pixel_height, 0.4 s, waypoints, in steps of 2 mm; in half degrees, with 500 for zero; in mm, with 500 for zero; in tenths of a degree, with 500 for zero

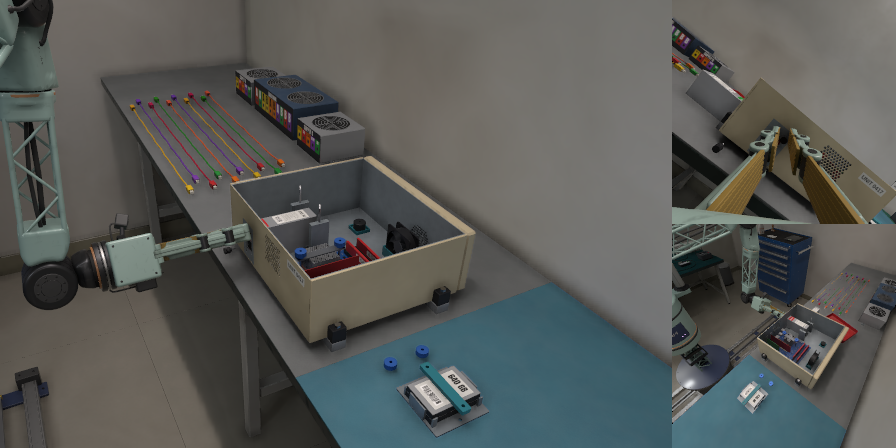R -170 615 957, 87 0 49, 41 -53 -74, 19. Base. Camera 1512, 2 52 85, 100 -5 0

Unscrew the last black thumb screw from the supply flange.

R235234449565500537500 B500500500
